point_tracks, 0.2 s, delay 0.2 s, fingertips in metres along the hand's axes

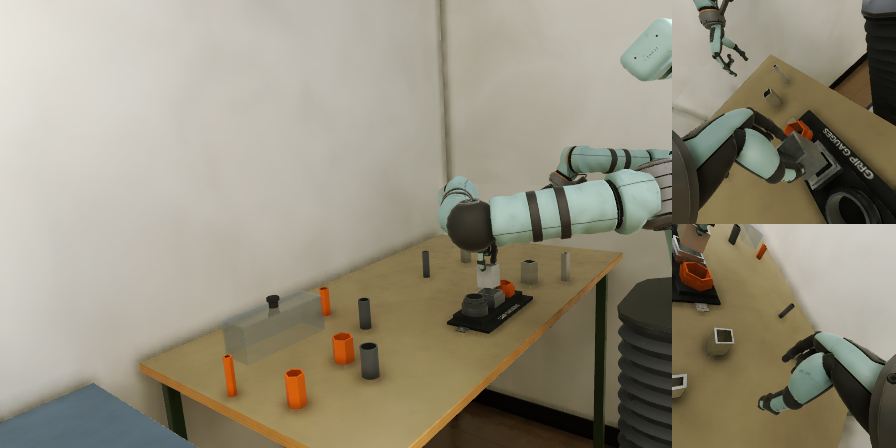R 592 -3 1530, 8 98 20, -97 3 26, 37, tips 12 5 105, 13 73 105, 5 36 62. L 369 99 1287, 9 99 9, -67 13 -73, 23, tips 13 -15 104, 13 -62 105, 5 -38 53. Base. Camera 507, -8 -98 -20
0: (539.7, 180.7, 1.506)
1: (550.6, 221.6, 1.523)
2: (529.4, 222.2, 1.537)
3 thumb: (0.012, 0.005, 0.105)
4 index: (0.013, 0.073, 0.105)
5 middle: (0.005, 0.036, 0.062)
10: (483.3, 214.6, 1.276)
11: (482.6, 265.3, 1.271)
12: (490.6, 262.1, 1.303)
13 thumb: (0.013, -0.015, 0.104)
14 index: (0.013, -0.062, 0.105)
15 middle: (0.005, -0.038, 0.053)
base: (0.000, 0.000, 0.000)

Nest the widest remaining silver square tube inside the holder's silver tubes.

0: (539.7, 180.7, 1.505)
1: (550.7, 221.6, 1.522)
2: (529.4, 222.2, 1.537)
4 index: (0.013, 0.074, 0.105)
5 middle: (0.005, 0.037, 0.062)
10: (483.1, 217.6, 1.274)
11: (484.1, 267.7, 1.276)
12: (489.1, 265.5, 1.296)
13 thumb: (0.014, -0.027, 0.102)
14 index: (0.014, -0.050, 0.103)
15 middle: (0.005, -0.037, 0.053)
